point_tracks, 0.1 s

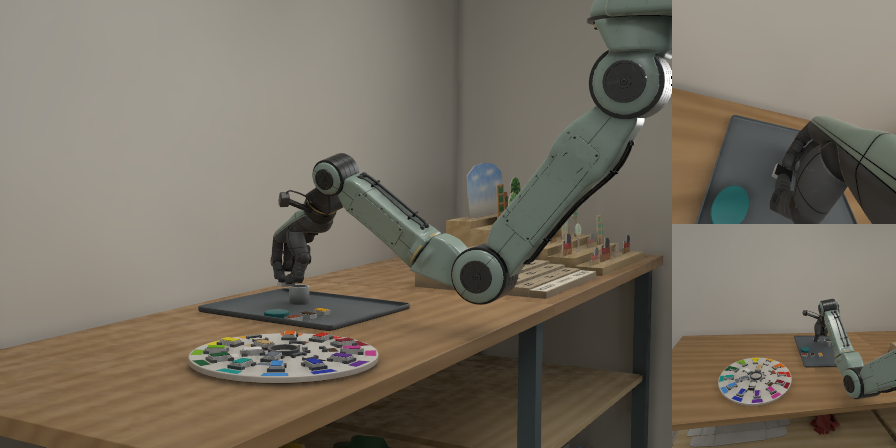R -99 121 1938, -11 99 4, -46 -9 88, 5, tips 22 39 129, 24 72 131, 8 54 76, -13 51 67. Base. Camera 364, 0 -100 -10
0: (292.2, 224.1, 1.933)
1: (288.2, 284.3, 1.927)
2: (283.0, 282.4, 1.949)
3: (0.022, 0.039, 0.129)
4: (0.024, 0.072, 0.131)
5: (0.008, 0.054, 0.076)
6: (-0.013, 0.051, 0.067)
base: (0.000, 0.000, 0.000)

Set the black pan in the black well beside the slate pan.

0: (292.3, 226.5, 1.897)
1: (289.0, 287.7, 1.891)
2: (283.4, 286.4, 1.907)
3: (0.023, 0.046, 0.126)
4: (0.025, 0.065, 0.128)
5: (0.008, 0.054, 0.077)
6: (-0.013, 0.051, 0.068)
